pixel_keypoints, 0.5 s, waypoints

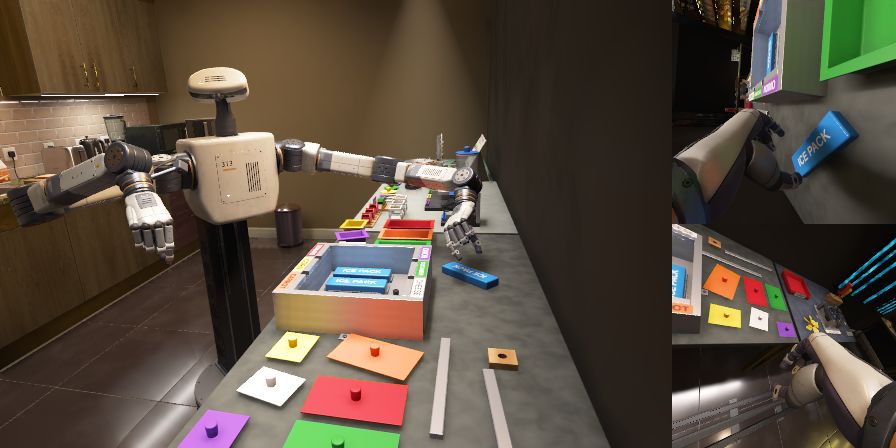R -354 69 899, 7 96 27, 59 18 -79, 13, tips 15 27 124, 15 67 125, 6 44 74, -10 40 66, -21 39 59. L 363 78 1188, 35 91 -24, 83 -19 53, 43, tips 15 -7 124, 15 -86 125, 6 -44 74, -10 -41 66, -21 -39 60. Base. Camera 1282, -6 -96 -27

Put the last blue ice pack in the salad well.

R319464500327545497332550503t500500500i499501500m500500500r500500500l500500500 L612499509639552509621562507t500499500i500501500m500500500l500500500 B500500500
